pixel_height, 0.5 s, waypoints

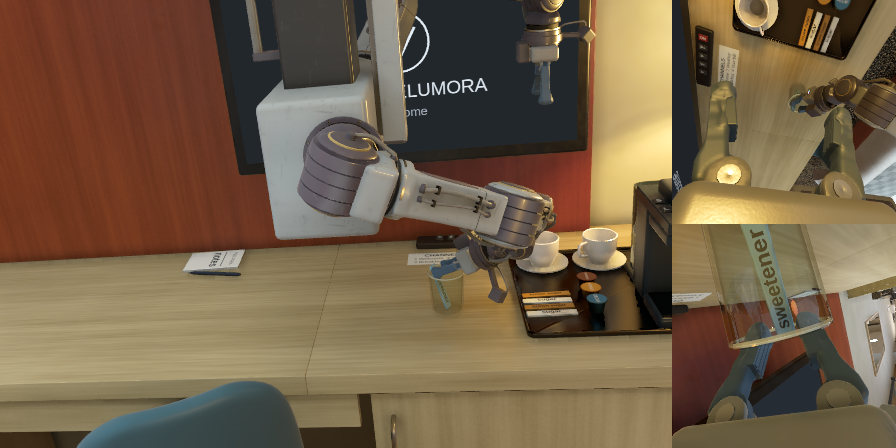R 144 611 1214, -69 52 51, -60 -2 -80, 21. L 356 304 1292, 0 100 0, -12 0 -99, 72. Base. Camera 708, -4 38 93, 99 11 0

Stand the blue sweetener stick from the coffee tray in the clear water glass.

R444261111500499500500 B500500500
